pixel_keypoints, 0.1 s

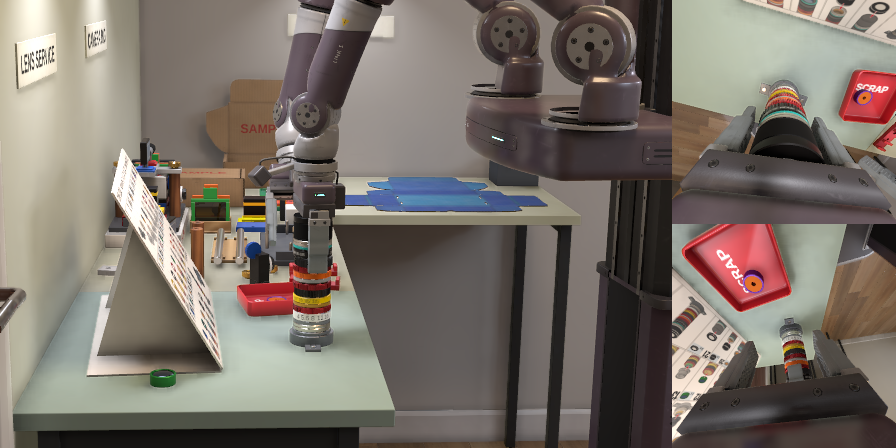R -61 21 1858, 4 94 -33, 100 -1 10, 77. L -36 52 1715, -2 98 21, -19 -21 96, 77. Base. Camera 542, 2 -98 -21

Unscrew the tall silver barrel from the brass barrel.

R473426489439523487501525481 L477434500460539496493559504 B500500500
